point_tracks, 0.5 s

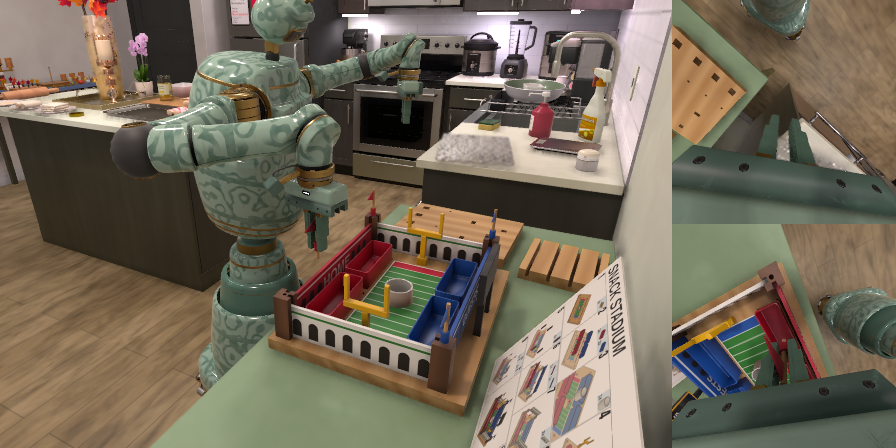R -35 35 860, 2 91 41, -77 -25 58, 12. L 222 -334 1464, 0 91 41, -4 -41 91, 15. Base. Camera 566, 0 -91 -41
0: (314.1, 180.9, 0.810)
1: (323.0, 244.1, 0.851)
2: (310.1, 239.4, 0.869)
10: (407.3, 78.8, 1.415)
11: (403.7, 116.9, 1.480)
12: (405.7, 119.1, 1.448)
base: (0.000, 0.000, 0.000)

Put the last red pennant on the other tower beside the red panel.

0: (279.2, 205.8, 0.753)
1: (287.8, 271.4, 0.796)
2: (279.5, 267.9, 0.808)
10: (407.3, 78.8, 1.415)
11: (403.7, 116.9, 1.480)
12: (405.8, 119.1, 1.447)
